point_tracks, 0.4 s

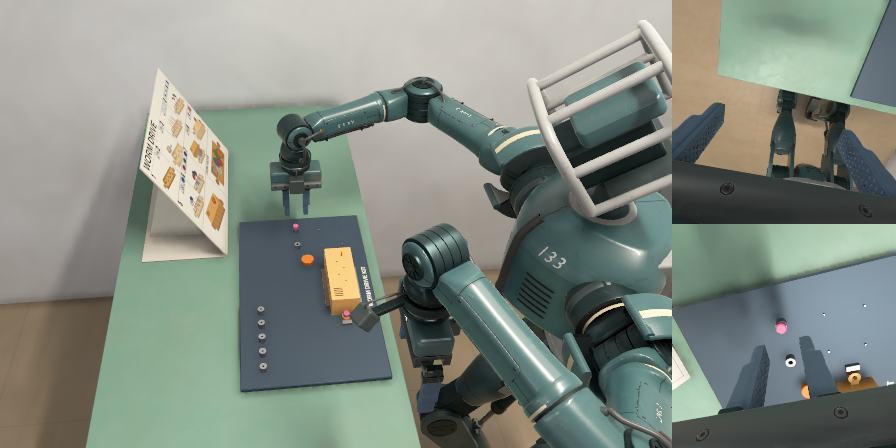R -91 -35 1488, -2 75 66, 99 -6 10, 31. L 109 192 876, -2 75 66, -11 -66 74, 110. Base. Camera 1047, 2 -75 -66
0: (294.3, 165.4, 1.409)
1: (284.2, 208.3, 1.485)
2: (306.3, 207.0, 1.491)
10: (425.4, 305.9, 0.796)
11: (405.8, 327.4, 0.924)
12: (425.7, 406.5, 0.827)
base: (0.000, 0.000, 0.000)

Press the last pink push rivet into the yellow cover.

0: (293.7, 175.1, 1.434)
1: (283.6, 216.7, 1.510)
2: (305.3, 215.5, 1.516)
10: (425.3, 306.0, 0.796)
11: (405.8, 327.5, 0.924)
12: (425.6, 406.6, 0.827)
